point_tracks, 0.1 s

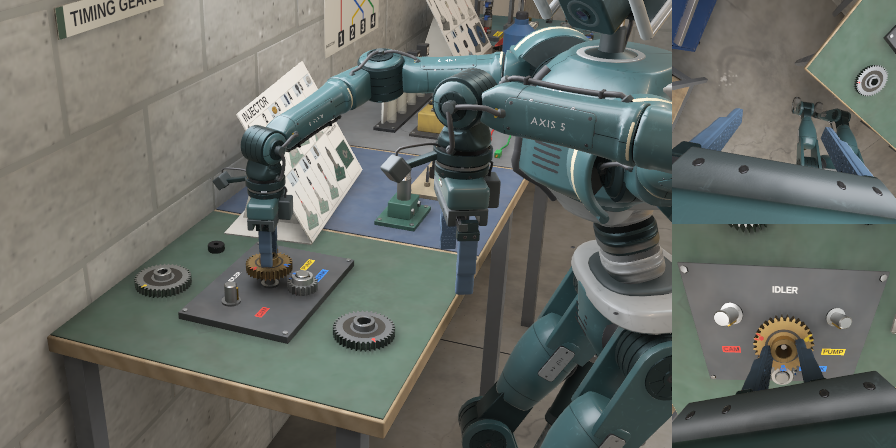R -121 55 1568, 1 90 43, 13 -43 89, 33. L 149 46 1087, 0 91 42, -4 -42 91, 110. Base. Camera 789, 0 -91 -42
0: (265.0, 192.2, 1.517)
1: (265.1, 260.4, 1.545)
2: (270.9, 246.7, 1.592)
10: (460.6, 170.0, 1.036)
11: (446.5, 236.9, 1.145)
12: (464.1, 285.1, 1.028)
base: (0.000, 0.000, 0.000)

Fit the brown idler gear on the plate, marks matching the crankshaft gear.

0: (265.5, 194.2, 1.518)
1: (267.4, 257.9, 1.561)
2: (269.5, 252.8, 1.579)
10: (461.1, 169.9, 1.036)
11: (446.8, 236.8, 1.145)
12: (464.5, 285.1, 1.028)
